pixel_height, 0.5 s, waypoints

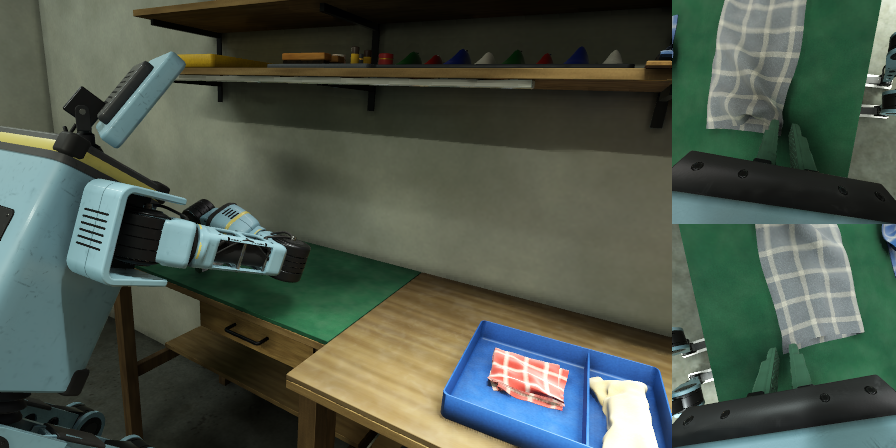R -382 493 1227, -13 89 44, 53 -31 79, 16. L -598 492 1364, 46 89 4, -53 31 -79, 16. Base. Camera 513, 1 27 96, 100 -5 0

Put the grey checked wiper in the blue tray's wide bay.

R196263034497500500504 L143244034498500503504 B500500500
